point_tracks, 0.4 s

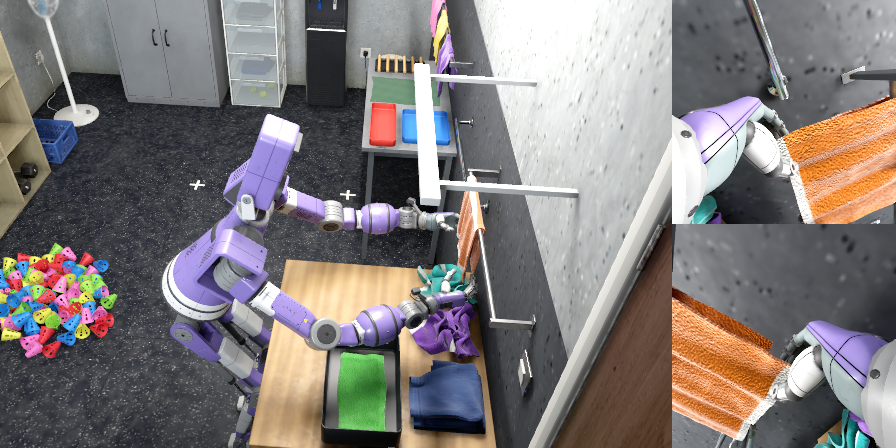R 405 164 1890, 44 -70 56, 90 30 -32, 43, tips 15 18 124, 21 75 126, 4 76 125, -12 77 121. L 426 12 2054, 33 37 -87, -94 21 -26, 43, tips 15 -18 124, 21 -76 125, 4 -76 125, -12 -77 122. Base. Camera 2391, 2 -75 -66
0: (449.4, 303.6, 1.822)
1: (452.1, 271.1, 1.900)
2: (471.2, 277.6, 1.879)
3: (0.015, 0.018, 0.124)
4: (0.021, 0.075, 0.126)
5: (0.004, 0.076, 0.125)
6: (-0.012, 0.077, 0.121)
10: (441.0, 214.3, 2.158)
11: (449.6, 228.3, 2.045)
12: (465.6, 224.5, 2.062)
13: (0.015, -0.018, 0.124)
14: (0.021, -0.076, 0.125)
15: (0.004, -0.076, 0.125)
16: (-0.012, -0.077, 0.122)
base: (0.000, 0.000, 0.000)

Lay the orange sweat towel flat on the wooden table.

0: (449.4, 303.7, 1.822)
1: (454.4, 272.0, 1.897)
2: (468.8, 276.9, 1.882)
3: (0.015, 0.025, 0.125)
4: (0.021, 0.065, 0.126)
5: (0.004, 0.068, 0.125)
6: (-0.012, 0.068, 0.121)
10: (441.0, 214.2, 2.158)
11: (451.5, 227.8, 2.047)
12: (463.8, 224.9, 2.060)
13: (0.015, -0.026, 0.124)
14: (0.021, -0.069, 0.125)
15: (0.004, -0.067, 0.125)
16: (-0.012, -0.068, 0.122)
